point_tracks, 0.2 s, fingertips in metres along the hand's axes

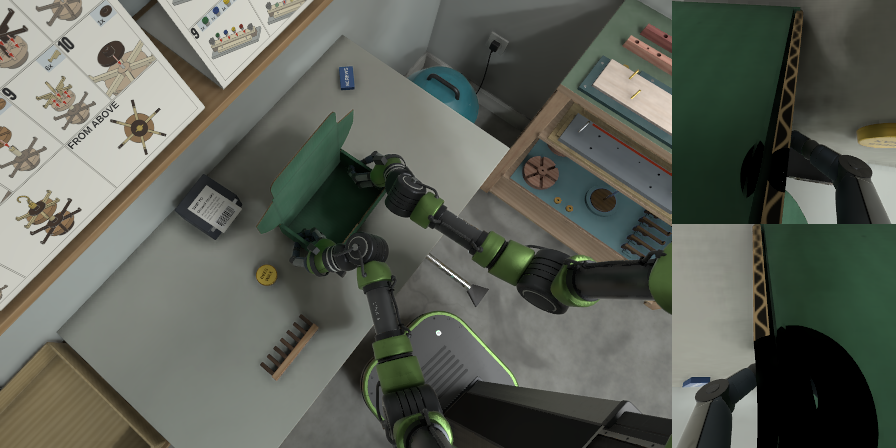R 55 -147 1217, -62 -13 77, -54 79 -30, 3, tips 0 -14 143, 12 7 143, -12 6 146. L -90 45 1164, -50 -28 82, -66 74 -14, 3, tips 0 11 141, 12 -9 144, -12 -8 146. Base. Camera 1159, -1 -28 -96
0: (387.5, 169.6, 1.124)
1: (357.9, 164.7, 1.221)
2: (353.3, 171.2, 1.214)
3 thumb: (0.000, -0.014, 0.143)
4 index: (0.012, 0.007, 0.143)
5 middle: (-0.012, 0.006, 0.146)
10: (321.8, 257.0, 1.066)
11: (296.5, 244.2, 1.163)
12: (302.5, 237.5, 1.166)
13 thumb: (0.000, 0.011, 0.141)
14 index: (0.012, -0.009, 0.144)
15 middle: (-0.012, -0.008, 0.146)
base: (0.000, 0.000, 0.000)

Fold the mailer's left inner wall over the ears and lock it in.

0: (387.3, 169.7, 1.125)
1: (357.4, 165.4, 1.221)
2: (353.5, 171.0, 1.215)
3 thumb: (0.000, -0.015, 0.143)
4 index: (0.012, 0.006, 0.143)
5 middle: (-0.012, 0.005, 0.146)
10: (321.5, 257.1, 1.067)
11: (296.8, 243.8, 1.165)
12: (302.0, 238.0, 1.167)
13 thumb: (0.000, 0.010, 0.141)
14 index: (0.012, -0.008, 0.144)
15 middle: (-0.012, -0.007, 0.146)
